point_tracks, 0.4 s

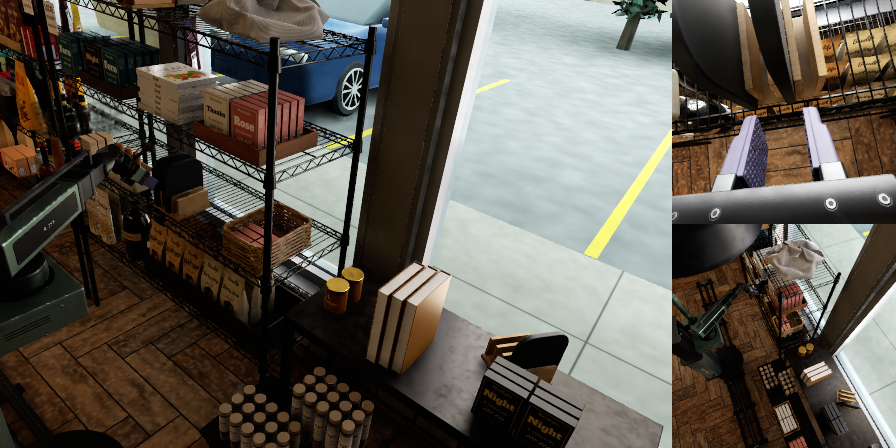R -668 -152 1761, 37 37 85, 77 39 -51, 34. Base. Camera 1007, 10 -85 -51
0: (123.1, 164.5, 1.659)
1: (143.5, 177.7, 1.775)
2: (152.3, 183.0, 1.748)
base: (0.000, 0.000, 0.000)

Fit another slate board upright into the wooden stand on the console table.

0: (128.2, 163.4, 1.669)
1: (148.0, 176.5, 1.785)
2: (156.9, 181.6, 1.758)
